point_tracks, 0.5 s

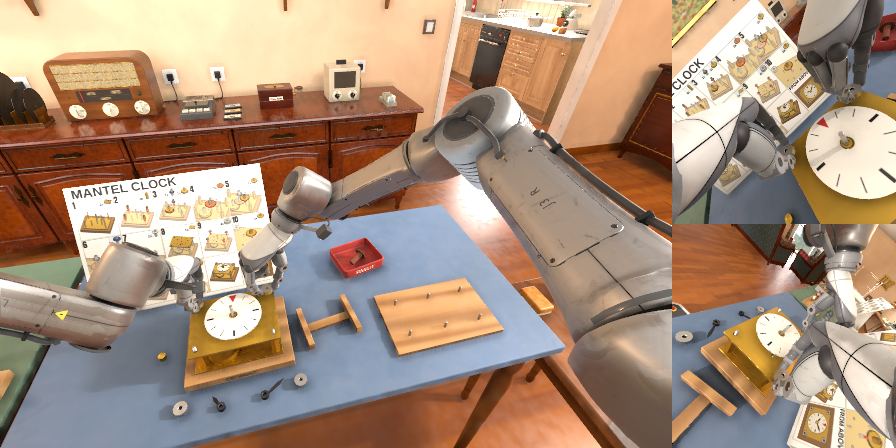R -149 137 706, -2 80 60, -86 29 -42, 8, tips 16 33 134, 16 68 135, 7 48 73, -11 45 64. L -287 159 675, -2 78 63, 8 63 -77, 7, tips 16 -35 133, 17 -69 135, 7 -47 73, -11 -43 64. Base. Camera 638, 0 -79 -61
0: (259.4, 244.3, 0.634)
1: (272.2, 284.3, 0.712)
2: (259.8, 289.2, 0.700)
3: (0.016, 0.033, 0.134)
4: (0.016, 0.068, 0.135)
5: (0.007, 0.048, 0.073)
6: (-0.011, 0.045, 0.064)
10: (178.8, 258.8, 0.599)
11: (193.6, 305.5, 0.664)
12: (196.9, 294.9, 0.685)
13: (0.016, -0.035, 0.133)
14: (0.017, -0.069, 0.135)
15: (0.007, -0.047, 0.073)
16: (-0.011, -0.043, 0.064)
base: (0.000, 0.000, 0.000)

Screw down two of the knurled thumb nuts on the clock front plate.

0: (259.3, 245.0, 0.631)
1: (268.8, 288.2, 0.702)
2: (262.1, 283.9, 0.711)
3: (0.017, 0.049, 0.129)
4: (0.019, 0.051, 0.130)
5: (0.007, 0.048, 0.068)
6: (-0.011, 0.045, 0.061)
10: (176.8, 258.6, 0.600)
11: (190.9, 302.2, 0.671)
12: (200.9, 298.3, 0.679)
13: (0.017, -0.049, 0.129)
14: (0.019, -0.053, 0.130)
15: (0.007, -0.047, 0.069)
16: (-0.011, -0.045, 0.061)
base: (0.000, 0.000, -0.001)
